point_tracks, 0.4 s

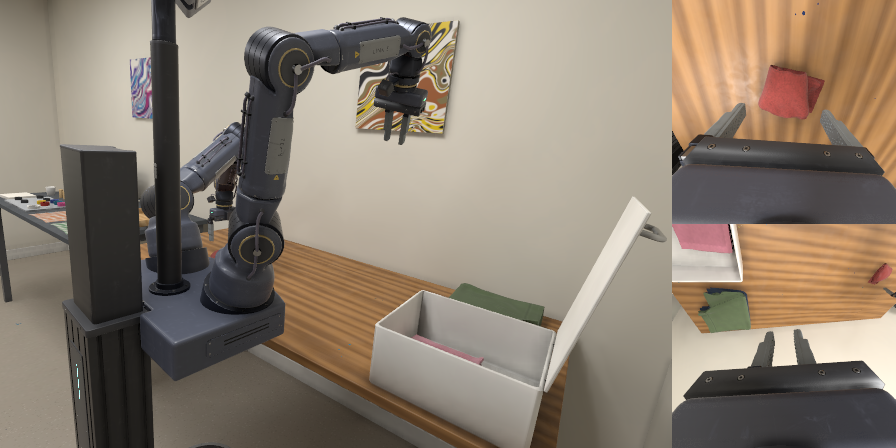R 145 -214 902, -4 77 64, -88 -33 35, 28. L -472 51 1544, -8 97 22, 63 -13 76, 109. Base. Camera 550, 8 -97 -23
0: (401.0, 87.1, 0.825)
1: (402.8, 138.5, 0.894)
2: (384.8, 133.7, 0.910)
10: (223.3, 207.1, 1.517)
11: (235.9, 232.7, 1.593)
12: (209.4, 237.4, 1.495)
base: (0.000, 0.000, 0.000)

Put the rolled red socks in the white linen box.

0: (401.0, 87.1, 0.825)
1: (402.8, 138.5, 0.893)
2: (384.8, 133.7, 0.910)
10: (223.9, 217.7, 1.529)
11: (236.7, 242.7, 1.604)
12: (209.8, 247.7, 1.509)
